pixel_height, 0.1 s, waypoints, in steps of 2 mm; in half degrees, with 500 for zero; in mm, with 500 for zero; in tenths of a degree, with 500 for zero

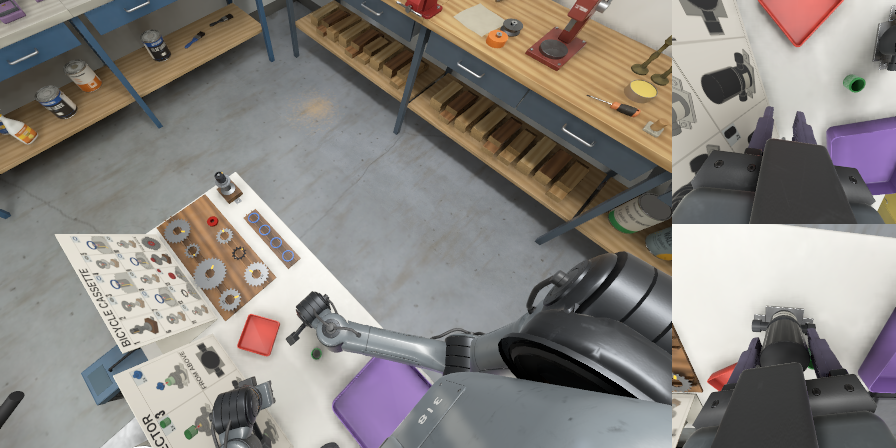R -56 923 85, 0 100 0, 85 0 -52, 64. L -194 850 -111, 0 100 0, 94 0 34, 30. Base. Camera 1807, 0 92 40, 100 0 0

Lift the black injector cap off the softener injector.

R317317442500500500480 L261393479 B500500500
